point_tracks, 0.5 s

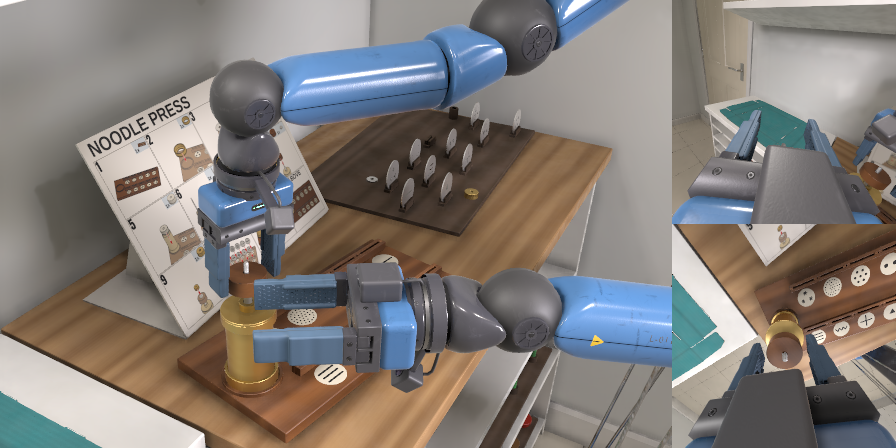R -106 56 879, -8 82 57, 79 -30 54, 61. L -59 83 654, -100 3 -8, -8 -50 86, 63. Base. Camera 670, 1 -86 -50
0: (245.4, 184.6, 0.811)
1: (214.2, 283.3, 0.858)
2: (273.0, 259.9, 0.901)
10: (403.1, 313.3, 0.664)
11: (266.4, 290.5, 0.690)
12: (266.7, 348.8, 0.619)
base: (0.000, 0.000, 0.000)

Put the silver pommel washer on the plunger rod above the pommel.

0: (255.5, 131.5, 0.843)
1: (226.1, 229.5, 0.890)
2: (280.3, 210.3, 0.932)
10: (403.1, 313.2, 0.664)
11: (266.4, 290.4, 0.690)
12: (266.8, 348.7, 0.619)
